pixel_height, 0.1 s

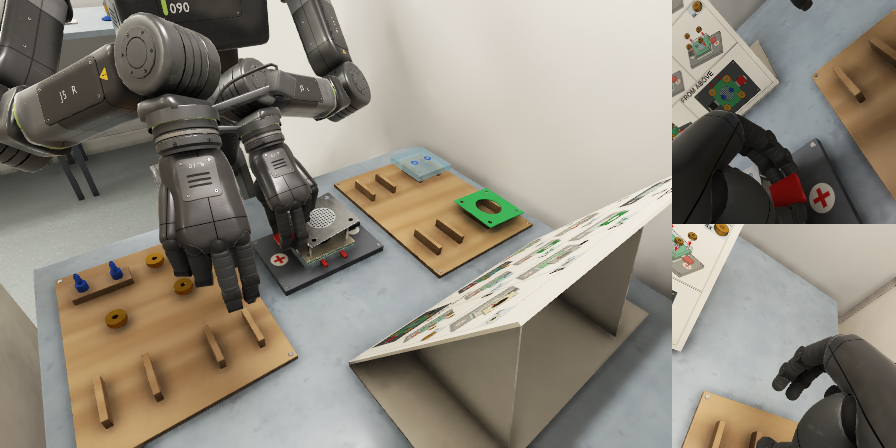R -100 310 280, 0 100 0, 37 0 -93, 41, tips 16 19 124, 24 75 126, 6 75 125, -10 41 66, -21 39 60. L -71 394 439, 4 100 -1, -56 3 83, 20, tips 15 -28 125, 23 -63 126, 5 -63 125, -10 -43 55, -22 -42 50. Base. Camera 446, 2 64 77, 100 -3 0

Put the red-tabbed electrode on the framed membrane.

R235275136500500500501t500500500i500500500m500500500l500500499 L283236050497500505485t504469488i499518494m500513494r500500500l500500500 B500500500
